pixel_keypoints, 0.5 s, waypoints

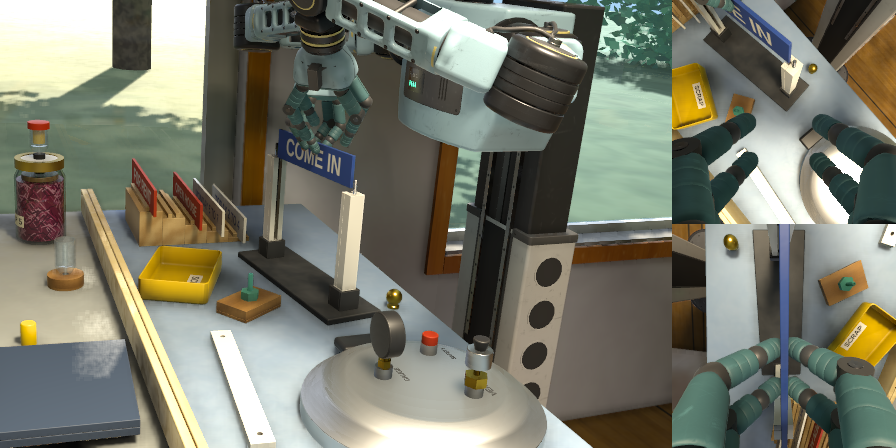R -37 -137 1409, -9 96 25, -84 6 -53, 0, tips 19 -7 130, 19 8 131, -19 7 130, -19 -8 130. L -9 -139 1181, 5 75 66, 95 17 -27, 43, tips 18 30 131, 19 -30 131, -19 -30 131, -19 30 131. Base. Camera 556, 8 -95 -30

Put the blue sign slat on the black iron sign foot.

R481373521478472523469473523t500526483i500459464m500461467r500538468 L487245500515360499471351500t500501500i500500500m500500500r500501500
